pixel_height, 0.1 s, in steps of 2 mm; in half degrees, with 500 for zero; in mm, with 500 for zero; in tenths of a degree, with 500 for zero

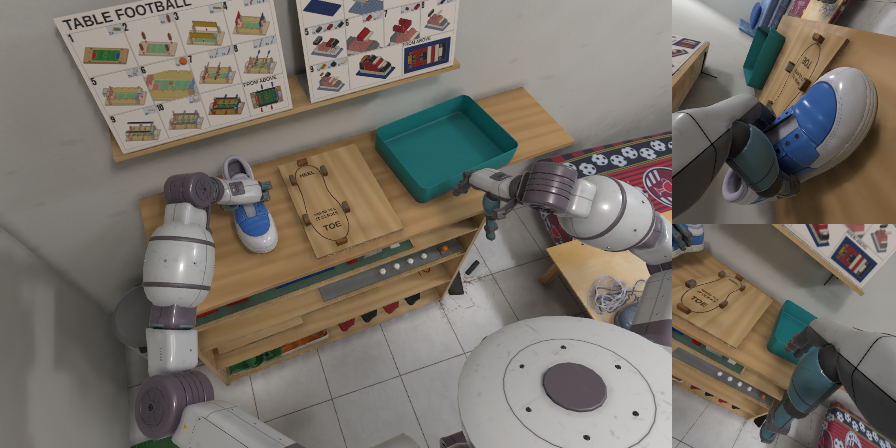R 346 860 596, 0 100 0, -37 0 93, 119, tips 21 -14 152, 30 130 154, 6 130 155. L -255 960 698, -18 89 43, -92 -1 -38, 72, tips 21 -14 153, 29 -108 155, 5 -105 154. Base. Camera 1826, 0 84 54, 100 0 0

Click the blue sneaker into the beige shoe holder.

R474210483t500500500 L253193444500500500485t502465494i500523498m500513498 B500500500
